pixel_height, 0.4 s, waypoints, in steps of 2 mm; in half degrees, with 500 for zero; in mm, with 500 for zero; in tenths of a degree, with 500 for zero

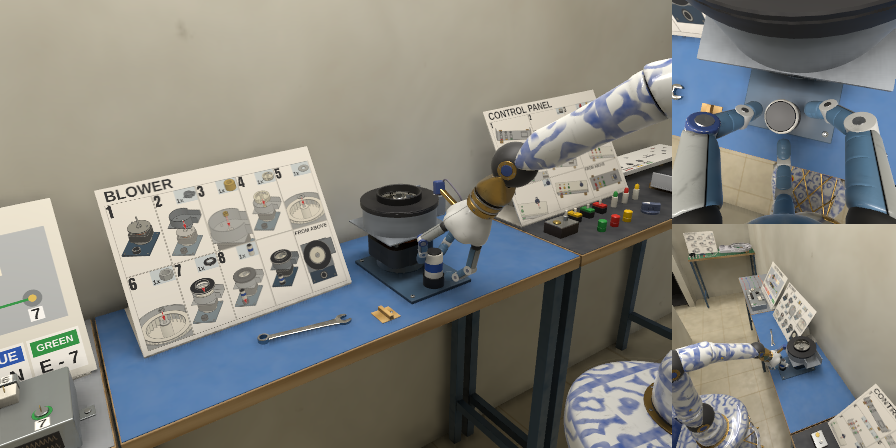R 169 467 883, -42 84 34, 91 36 23, 53, tips 0 -35 146, 30 17 146, -30 17 147. Base. Camera 1351, -3 39 92, 100 7 0

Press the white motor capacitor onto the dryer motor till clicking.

R448243463500500501507t500497500i503503501m496502500 B500500500
